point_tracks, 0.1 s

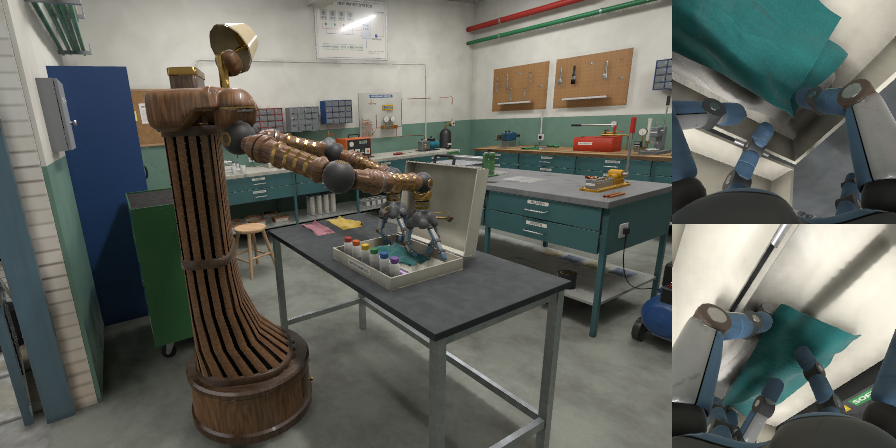R 352 110 1636, 5 96 26, -93 14 -35, 44, tips 0 -32 179, 146 0 157, 0 32 178, -145 0 159. L 261 69 1802, 5 97 26, -95 13 -29, 44, tips 0 32 179, 146 0 157, 0 -32 178, -144 0 159. Base. Camera 590, -5 -97 -26
0: (421.0, 221.6, 1.605)
1: (427.5, 248.6, 1.647)
2: (414.1, 251.2, 1.625)
3: (0.000, -0.032, 0.179)
4: (0.146, 0.000, 0.157)
5: (0.000, 0.032, 0.178)
6: (-0.145, 0.000, 0.159)
10: (392.4, 212.4, 1.772)
11: (386.2, 239.2, 1.793)
12: (399.1, 237.2, 1.811)
13: (0.000, 0.032, 0.179)
14: (0.146, 0.000, 0.157)
15: (0.000, -0.032, 0.178)
16: (-0.144, 0.000, 0.159)
base: (0.000, 0.000, 0.000)

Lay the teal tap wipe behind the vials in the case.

0: (421.5, 221.3, 1.606)
1: (427.9, 248.3, 1.648)
2: (414.6, 250.8, 1.626)
3: (0.000, -0.033, 0.179)
5: (0.000, 0.032, 0.179)
6: (-0.146, 0.000, 0.158)
10: (392.8, 212.0, 1.773)
11: (386.7, 238.8, 1.794)
12: (399.7, 236.9, 1.813)
13: (0.000, 0.033, 0.179)
15: (0.000, -0.033, 0.179)
16: (-0.146, 0.000, 0.158)
